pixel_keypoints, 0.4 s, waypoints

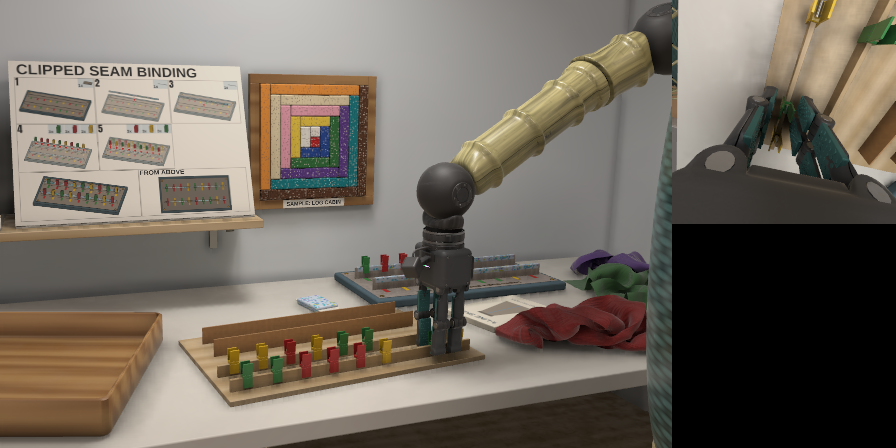R 161 177 1140, -2 98 19, -45 -17 88, 28. Base. Camera 1200, 2 -98 -19

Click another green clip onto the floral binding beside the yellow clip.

R605559501605674512598668490 B500500500
